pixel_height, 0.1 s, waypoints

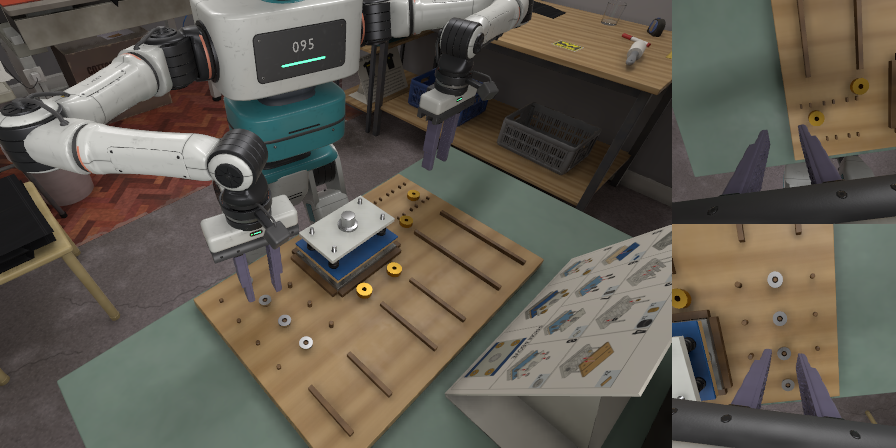R -117 550 419, 0 100 0, -89 0 -46, 36. L 228 516 752, 0 100 0, -74 0 -68, 42. Base. Camera 619, 1 69 72, 100 -1 0

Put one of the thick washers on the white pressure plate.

R263293051500499500500 L434158103499500500500
